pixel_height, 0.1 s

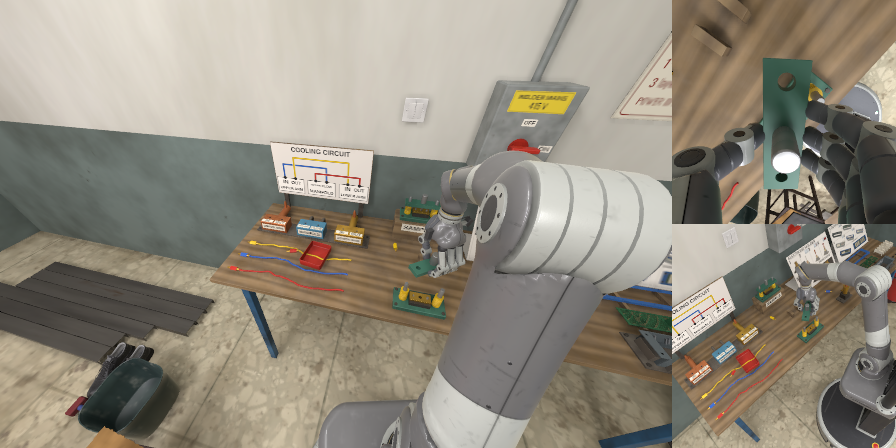R 319 556 494, 1 100 -3, 35 -3 -94, 38, tips 0 -32 176, 30 29 178, 0 30 178, -30 30 178. Base. Camera 747, 0 63 78, 100 0 0

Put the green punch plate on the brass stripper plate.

R432265193499533500485t500524491i500487497m500487497r500487496 B500500500
